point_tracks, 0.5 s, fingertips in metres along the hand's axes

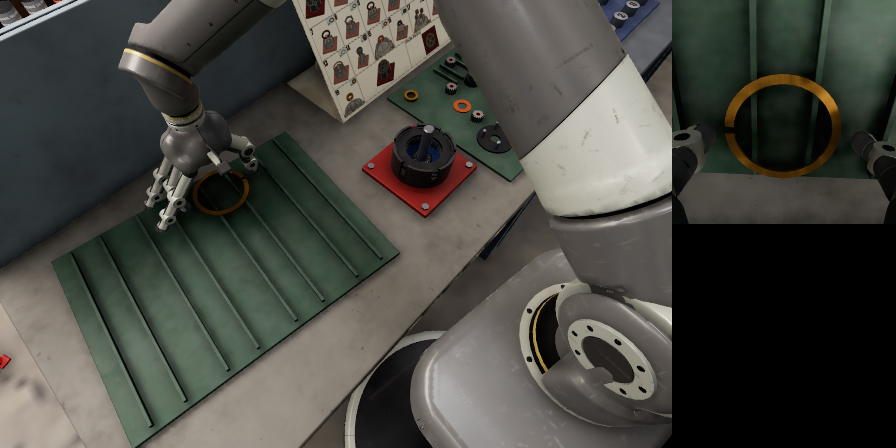R -230 -76 778, 2 50 86, -79 53 -29, 123, tips 0 -74 176, 30 125 157, 0 72 178, -30 123 159. Base. Camera 670, -2 -50 -86
0: (196.9, 141.7, 0.674)
1: (248.0, 165.7, 0.799)
2: (183.0, 202.7, 0.757)
3 thumb: (0.000, -0.074, 0.176)
4 index: (0.030, 0.125, 0.157)
5 middle: (0.000, 0.072, 0.178)
6 ring: (-0.030, 0.123, 0.159)
base: (0.000, 0.000, 0.000)

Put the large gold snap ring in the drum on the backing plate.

0: (199.1, 146.3, 0.683)
1: (247.5, 170.3, 0.807)
2: (186.8, 205.0, 0.767)
3 thumb: (0.000, -0.067, 0.176)
5 middle: (0.000, 0.065, 0.178)
6 ring: (-0.030, 0.126, 0.156)
